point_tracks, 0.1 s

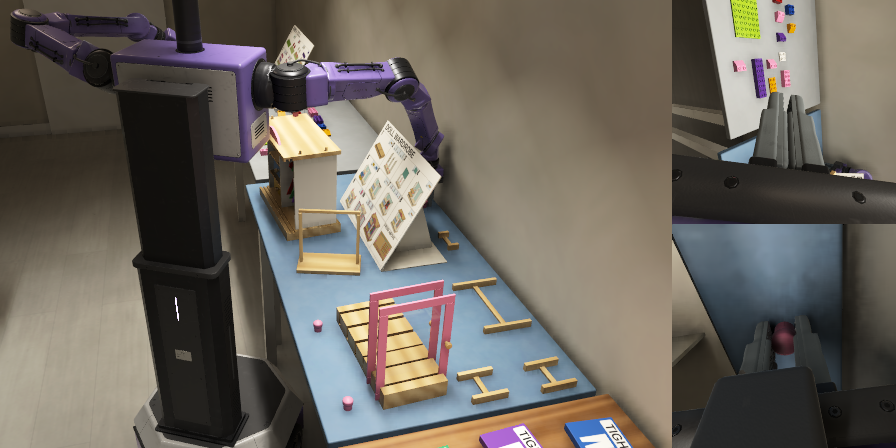R 280 -69 2069, -1 88 48, 97 -12 23, 20. L -481 -544 2156, 63 29 72, 72 -55 -41, 4. Base. Camera 962, 1 -87 -49
0: (426.1, 166.7, 2.011)
1: (417.2, 202.0, 2.065)
2: (429.1, 200.7, 2.074)
10: (159.4, 40.7, 2.070)
11: (191.8, 56.0, 2.151)
12: (187.1, 60.9, 2.161)
base: (0.000, 0.000, 0.000)

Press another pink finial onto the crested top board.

0: (426.1, 166.7, 2.011)
1: (420.2, 201.7, 2.067)
2: (426.1, 201.0, 2.071)
10: (159.3, 40.6, 2.070)
11: (192.0, 55.7, 2.150)
12: (186.8, 61.2, 2.162)
